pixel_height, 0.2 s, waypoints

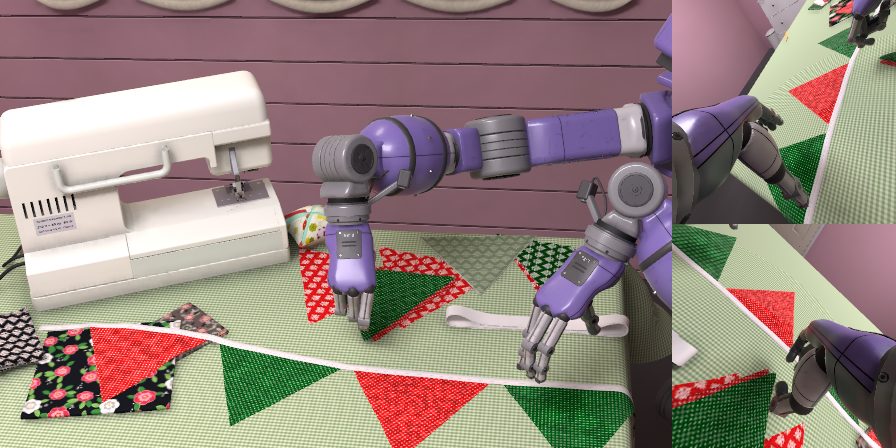R -23 952 1271, 1 99 16, -3 16 -99, 19, tips 17 23 106, 17 71 108, 6 44 74, -10 40 66. L 226 909 1123, 0 100 0, 82 0 57, 96, tips 15 12 123, 21 -106 124, 4 -106 125, -13 -107 122. Camera 1001, -4 53 85, 100 7 0

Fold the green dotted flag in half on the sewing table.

R362322031500504500500t500500500i500500500m500500500r500500500 L560344092
